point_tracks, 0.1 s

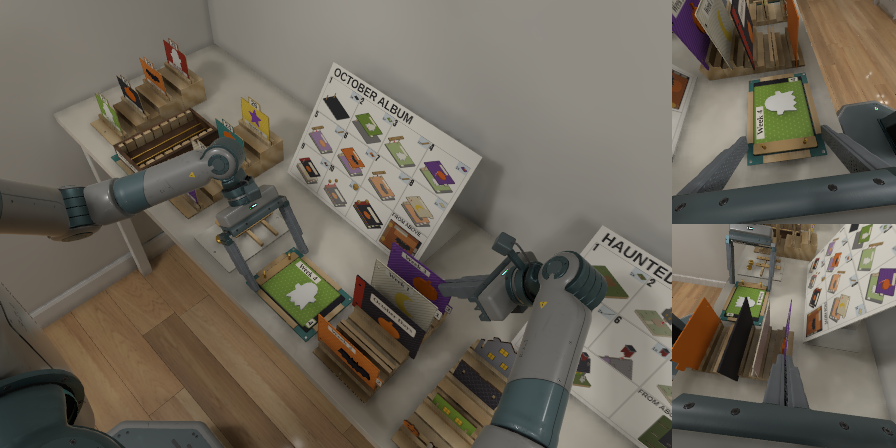R 209 119 922, -48 14 87, 70 -53 47, 1. L -123 90 1067, 37 84 38, -71 53 -47, 128. Base. Camera 922, 5 -63 -78
0: (496.1, 284.9, 0.818)
1: (443.8, 290.5, 0.917)
2: (450.7, 283.7, 0.927)
10: (253.4, 217.5, 1.021)
11: (250.7, 285.0, 1.032)
12: (303.0, 246.0, 1.102)
base: (0.000, 0.000, 0.000)

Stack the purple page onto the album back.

0: (497.9, 272.3, 0.800)
1: (444.4, 279.5, 0.899)
2: (451.1, 273.2, 0.909)
10: (247.8, 203.0, 0.999)
11: (245.8, 272.0, 1.012)
12: (300.2, 232.5, 1.077)
